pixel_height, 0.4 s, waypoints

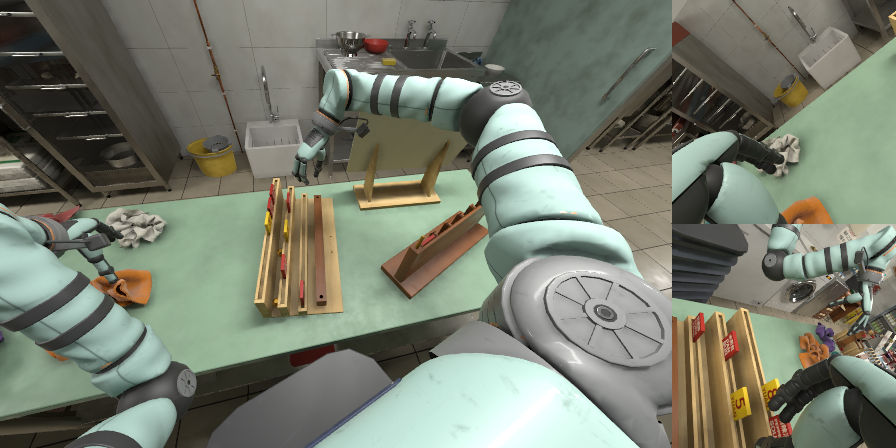R -49 362 454, -4 100 5, -74 0 -67, 22, tips 12 22 105, 20 56 105, 5 56 106. L -389 366 215, 0 100 0, 48 0 -88, 81, tips 13 10 103, 18 -89 104, 3 -90 105. Base. Head -29 46. Camera 605, 3 77 64, 100 -4 0

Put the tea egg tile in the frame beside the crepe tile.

R277175205496557498500t500500500i500499500 L112255238 B500500500
